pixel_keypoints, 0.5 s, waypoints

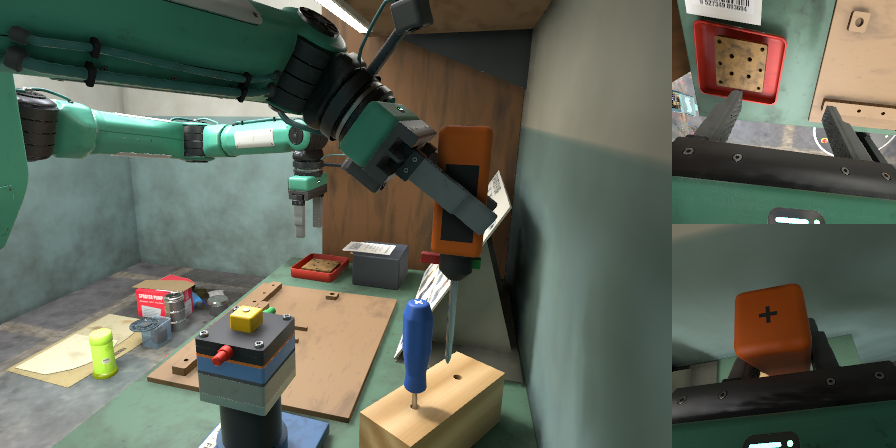R 122 -12 377, 75 65 -12, -33 22 -92, 42. L -61 7 1009, 0 97 25, -35 23 -91, 85. Base. Camera 387, 1 -97 -24

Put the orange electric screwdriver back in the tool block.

R579391770664493683645505751 L472425500463511500481495500 B500500500
